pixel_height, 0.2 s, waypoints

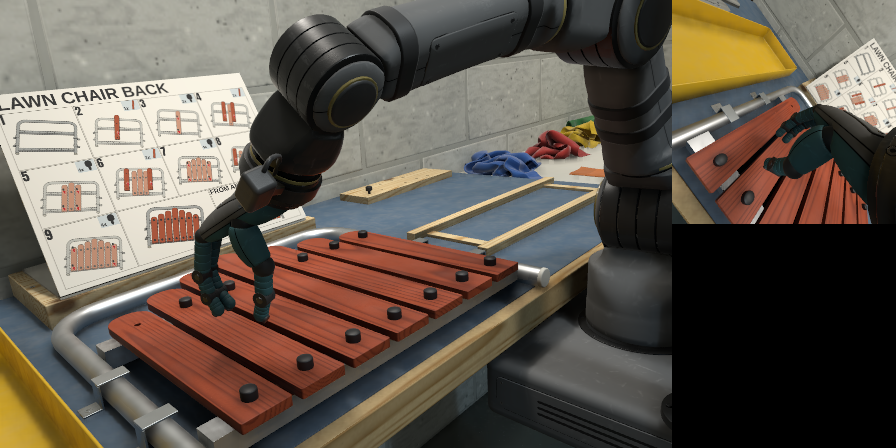R -103 190 440, 0 100 0, -83 0 56, 33, tips 13 16 104, 20 62 106, 6 62 105. Base. Camera 289, -3 27 96, 100 10 0

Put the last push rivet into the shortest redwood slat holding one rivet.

R247271103500509500501t500499500i500501500m500501500 B500500500
